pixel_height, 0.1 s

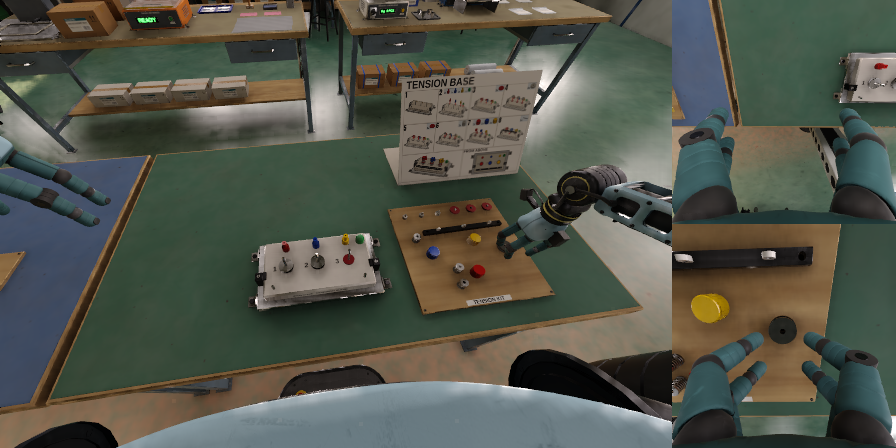R 456 536 309, 0 100 0, 99 0 14, 41, tips 19 -29 131, 19 28 131, -19 28 131, -19 -28 131. L -401 259 203, 0 100 0, 99 0 13, 112, tips 19 66 131, 19 -66 131, -19 -66 131, -19 66 131. Base. Camera 570, 0 81 58, 100 0 0

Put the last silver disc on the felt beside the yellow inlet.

R514247031500500500501t500500500i500500500m500500500r500500500 L040212311 B500500500
